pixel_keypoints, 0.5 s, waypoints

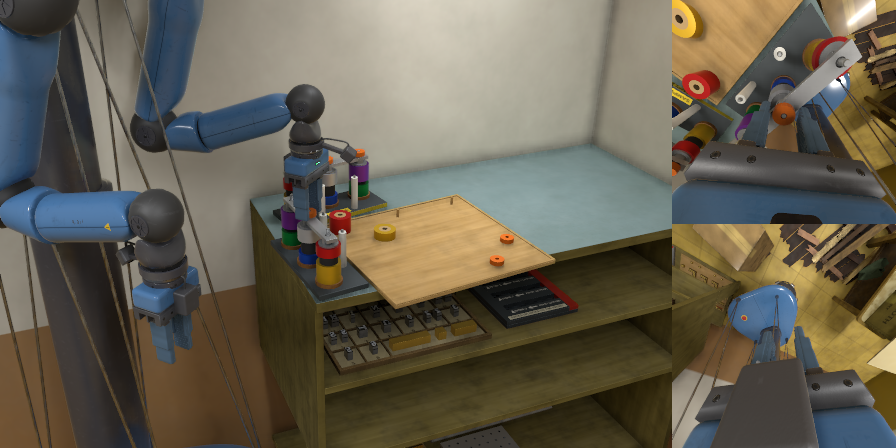R -245 187 1142, 1 89 46, -47 41 -78, 30. L -56 -29 1532, 1 89 45, -49 40 -78, 39. Base. Camera 808, -1 -89 -46

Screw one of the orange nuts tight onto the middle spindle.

L470395500466482506477473494 B500500500
